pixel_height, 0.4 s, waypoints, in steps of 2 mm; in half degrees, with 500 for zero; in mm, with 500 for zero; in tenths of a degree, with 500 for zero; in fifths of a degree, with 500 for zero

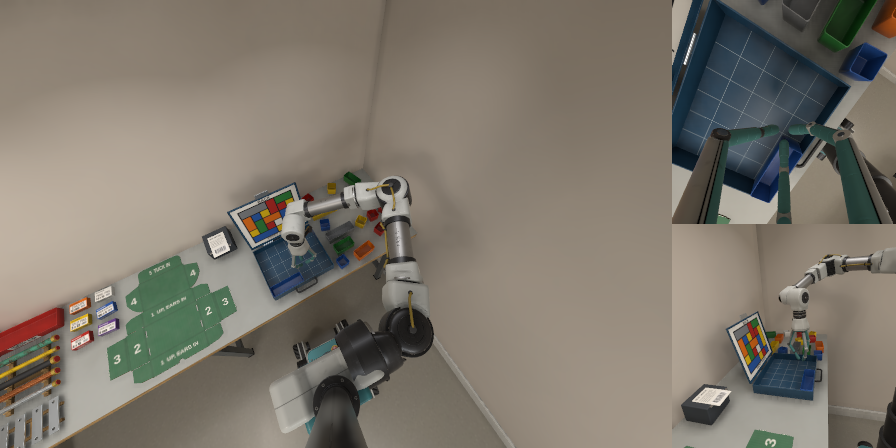R -148 1031 387, 0 100 -4, 50 -4 -86, 17, tips 0 -15 199, 13 8 199, -13 8 199. Base. Head -25 60. Camera 1972, 0 87 49, 100 0 0

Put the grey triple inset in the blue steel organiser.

R330239471503500499499t500499500i500500500m500500500 B500500500
